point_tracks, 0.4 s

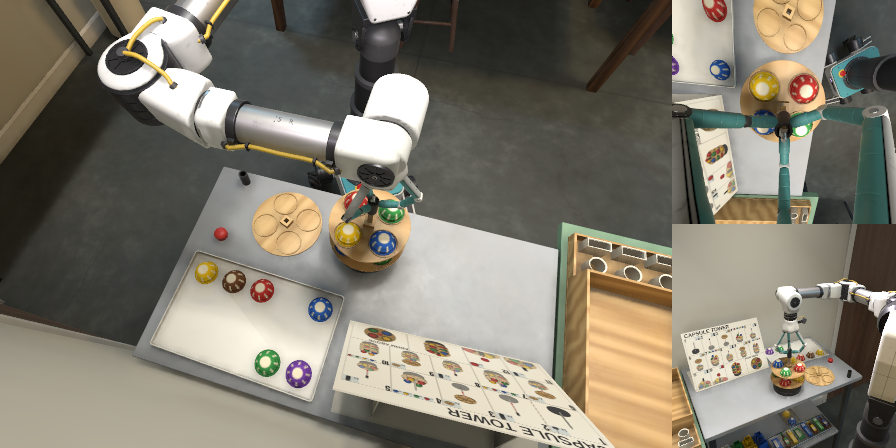R 72 -31 761, -2 39 92, 67 -68 30, 18, tips 0 -16 167, 13 7 167, -13 8 167. Base. Camera 879, -1 -41 -91
0: (378.0, 177.6, 0.650)
1: (364.5, 213.8, 0.755)
2: (376.6, 201.3, 0.766)
3: (0.000, -0.016, 0.167)
4: (0.013, 0.007, 0.167)
5: (-0.013, 0.008, 0.167)
base: (0.000, 0.000, 0.000)

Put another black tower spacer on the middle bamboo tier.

0: (375.0, 191.1, 0.695)
1: (365.1, 221.3, 0.801)
2: (372.0, 214.1, 0.808)
3: (0.000, -0.012, 0.165)
4: (0.007, 0.004, 0.164)
5: (-0.008, 0.005, 0.164)
